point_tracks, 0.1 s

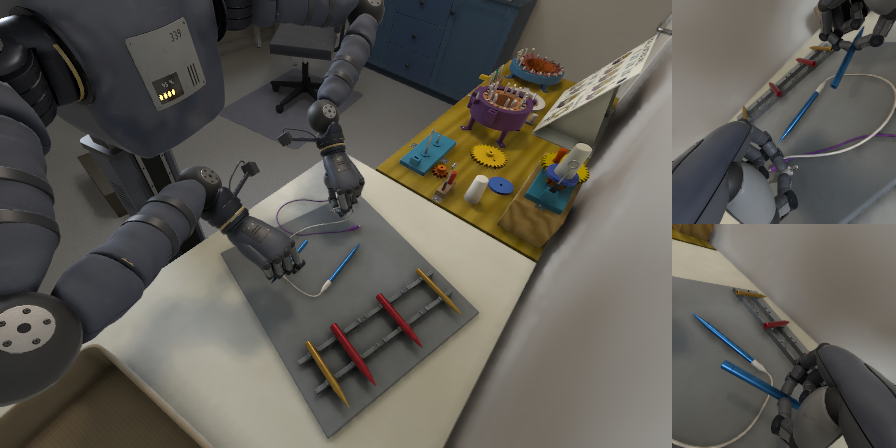R -97 92 632, 17 73 66, 87 21 -45, 0, tips 17 38 105, 19 55 107, 7 45 62, -10 42 56, -22 42 51. L 6 -28 770, 0 79 61, -45 -54 71, 0, tips 18 -38 105, 19 -55 108, 7 -45 62, -10 -43 56, -22 -42 51. Base. Camera 603, 7 -64 -76
0: (265.9, 225.8, 0.552)
1: (281.2, 268.5, 0.637)
2: (289.4, 271.3, 0.628)
3: (0.017, 0.038, 0.105)
4: (0.019, 0.055, 0.107)
5: (0.007, 0.045, 0.062)
6: (-0.010, 0.042, 0.056)
7: (-0.022, 0.042, 0.051)
10: (337.6, 166.2, 0.697)
11: (335.7, 209.3, 0.777)
12: (339.6, 213.6, 0.763)
13: (0.018, -0.038, 0.105)
14: (0.019, -0.055, 0.108)
15: (0.007, -0.045, 0.062)
16: (-0.010, -0.043, 0.056)
17: (-0.022, -0.042, 0.051)
base: (0.000, 0.000, 0.000)

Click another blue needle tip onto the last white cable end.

0: (271.3, 231.5, 0.561)
1: (284.9, 276.0, 0.640)
2: (293.3, 278.4, 0.631)
3: (0.021, 0.058, 0.091)
4: (0.024, 0.034, 0.092)
5: (0.007, 0.045, 0.063)
6: (-0.011, 0.042, 0.056)
7: (-0.021, 0.041, 0.051)
10: (338.6, 167.6, 0.696)
11: (333.9, 210.8, 0.775)
12: (338.9, 215.0, 0.762)
13: (0.021, -0.060, 0.090)
14: (0.024, -0.032, 0.091)
15: (0.007, -0.045, 0.063)
17: (-0.021, -0.041, 0.051)
